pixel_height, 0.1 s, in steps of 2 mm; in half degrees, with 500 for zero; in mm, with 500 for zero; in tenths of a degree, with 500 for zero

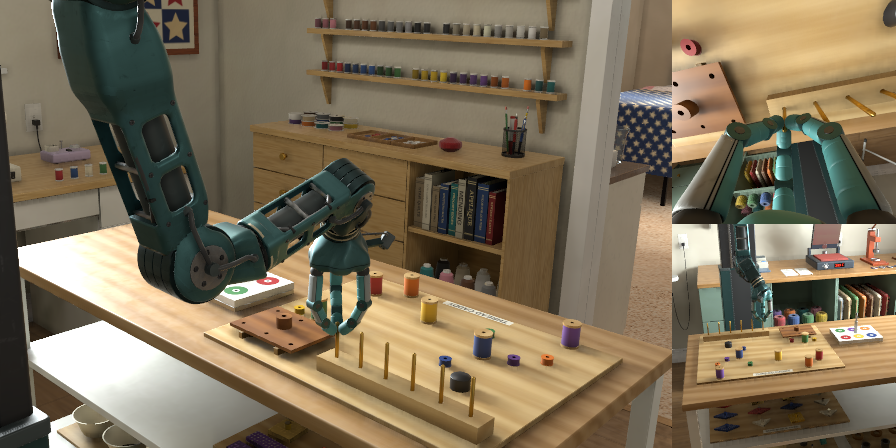R 13 474 1108, 0 100 0, 8 0 -100, 3, tips 0 -9 153, 9 5 153, -9 5 153. Base. Camera 1404, 1 27 96, 100 -2 0

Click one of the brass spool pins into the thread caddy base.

R337316470500500500497t500515491i482490487m518490487
